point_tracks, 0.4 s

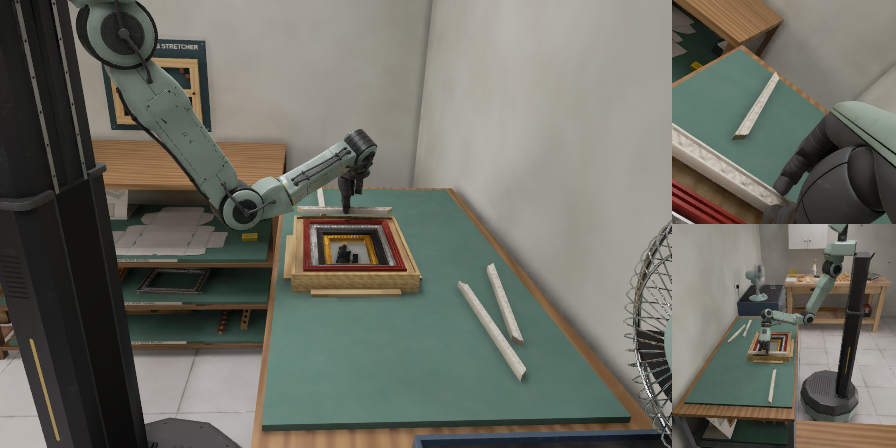R 30 -54 1406, -3 87 49, -2 -49 87, 4, tips 20 41 148, 22 72 149, 8 55 76, -13 51 67. Base. Camera 614, 4 -92 -40
0: (346.8, 167.4, 1.348)
1: (345.1, 206.7, 1.396)
2: (344.8, 203.1, 1.417)
3: (0.020, 0.041, 0.148)
4: (0.022, 0.072, 0.149)
5: (0.008, 0.055, 0.076)
6: (-0.013, 0.051, 0.067)
base: (0.000, 0.000, 0.000)

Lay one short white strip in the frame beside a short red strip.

0: (346.9, 172.8, 1.348)
1: (345.0, 211.0, 1.403)
2: (344.8, 207.6, 1.420)
3: (0.023, 0.057, 0.143)
4: (0.024, 0.057, 0.144)
5: (0.008, 0.054, 0.076)
